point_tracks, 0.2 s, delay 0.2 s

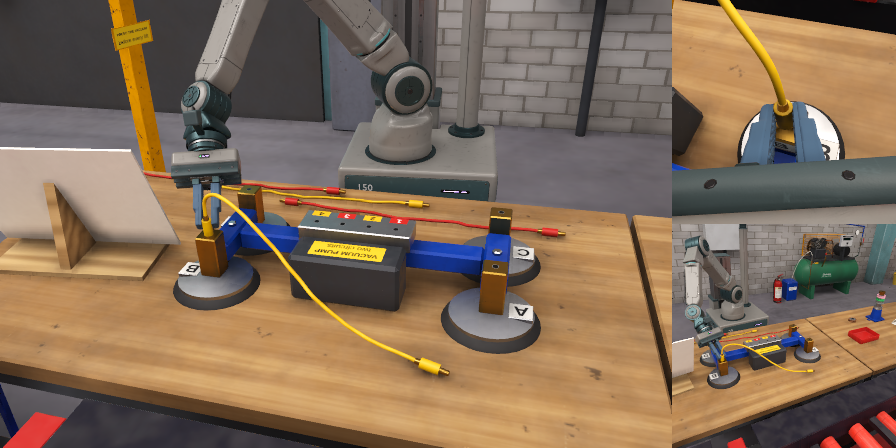R -211 -6 1018, 9 92 -39, -100 8 -5, 14. Base. Camera 606, -4 -87 -49
0: (205.9, 155.3, 1.065)
1: (216.8, 218.4, 1.019)
2: (196.0, 220.0, 1.017)
base: (0.000, 0.000, 0.000)

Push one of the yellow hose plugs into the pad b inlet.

0: (205.7, 154.8, 1.064)
1: (220.4, 217.6, 1.018)
2: (192.1, 219.8, 1.016)
